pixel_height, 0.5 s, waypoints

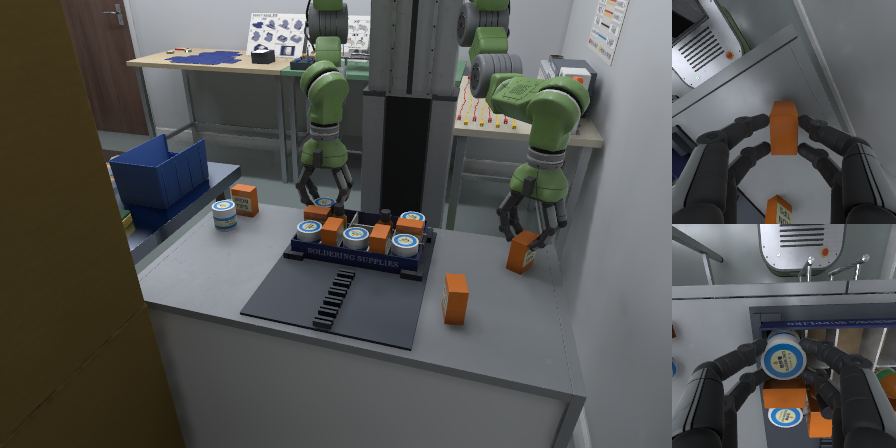R -27 454 892, -2 100 -2, 95 1 -30, 34, tips 19 -25 146, 18 25 146, -18 23 146, -18 -24 146. L 366 455 746, 0 100 0, 67 0 -75, 31, tips 19 23 147, 18 -24 146, -18 -23 147, -18 24 146. Base. Camera 522, 0 50 87, 100 1 0

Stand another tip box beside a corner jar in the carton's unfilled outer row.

R324205058500500500485t499510496i501483495m502485495r502517494 L525235065500500500481t500486495i500519494m500520493r500481494 B500500500
